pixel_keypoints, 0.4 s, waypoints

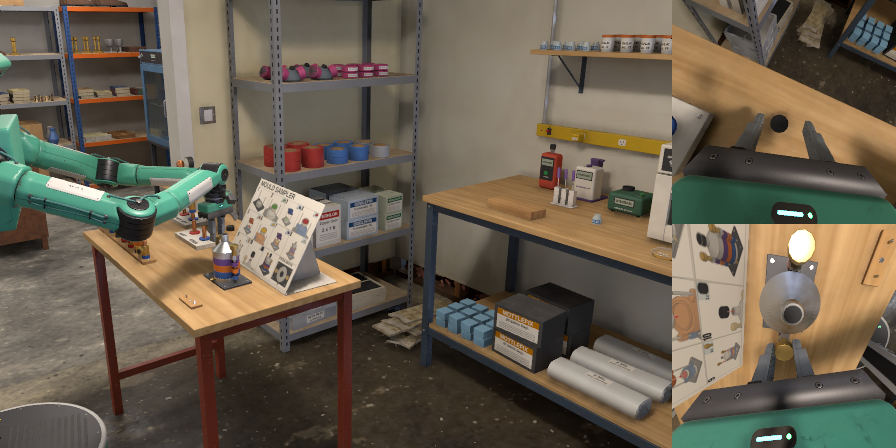R -386 40 2038, 0 95 30, -58 24 -78, 25. L -425 -35 2498, 33 67 66, 79 19 -59, 58. Base. Camera 788, 0 -95 -30

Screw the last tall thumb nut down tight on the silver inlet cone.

R379464500384516494378518506 L379454500400488500387483500 B500500500
